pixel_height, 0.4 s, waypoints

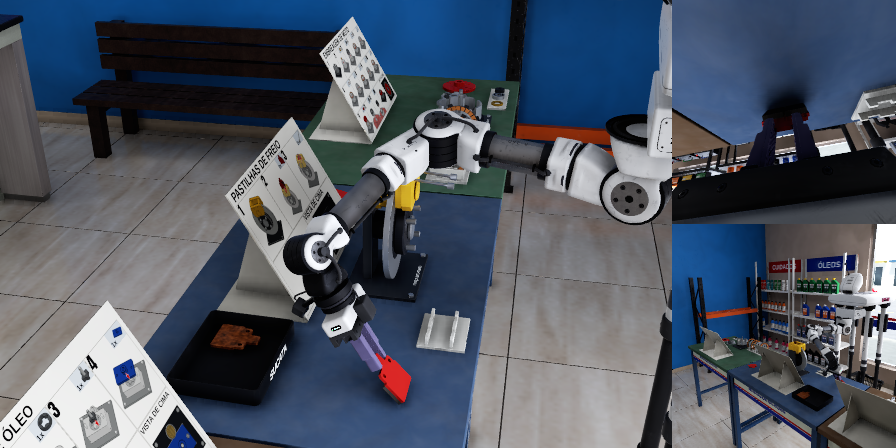R 51 878 1169, 49 86 -13, 24 0 97, 22. Base. Camera 943, -1 47 88, 100 2 0

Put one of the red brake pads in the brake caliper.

R380267209505500518478 B500500500
